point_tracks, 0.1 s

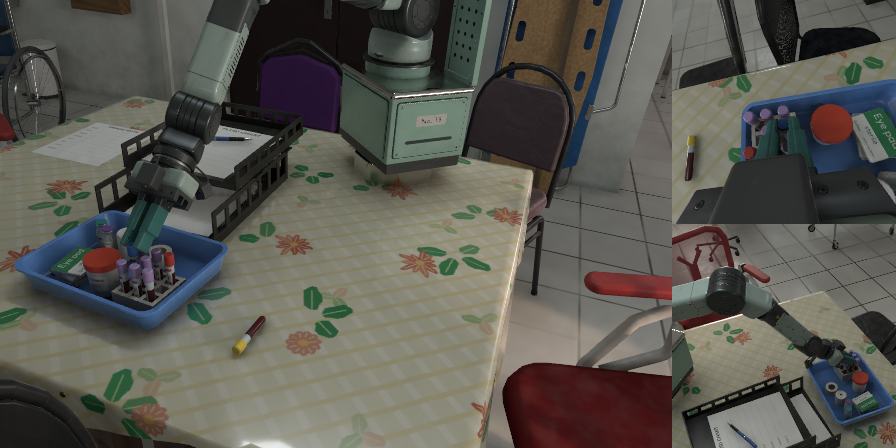R -305 27 844, -32 90 -28, -92 -23 33, 13. Camera 1316, 5 -87 -50
0: (167.4, 172.0, 0.878)
1: (144.2, 243.5, 0.839)
2: (126.9, 238.4, 0.850)

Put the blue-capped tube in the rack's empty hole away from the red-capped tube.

0: (167.4, 172.1, 0.878)
1: (148.2, 244.7, 0.836)
2: (123.1, 237.3, 0.852)
